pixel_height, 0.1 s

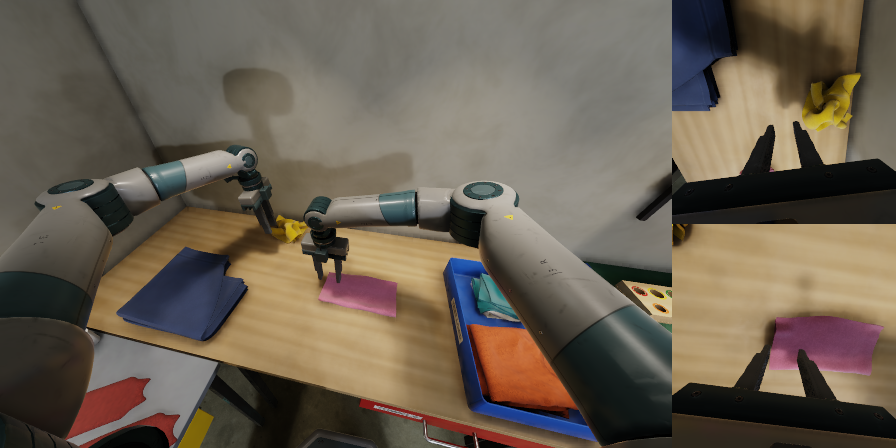R -20 606 441, 7 100 -1, 96 -7 -26, 50. L -237 536 608, 14 99 -2, 16 0 99, 34. Base. Camera 677, 0 65 76, 100 0 0

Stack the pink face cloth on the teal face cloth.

R328281039499500499500 L269225141 B500500500
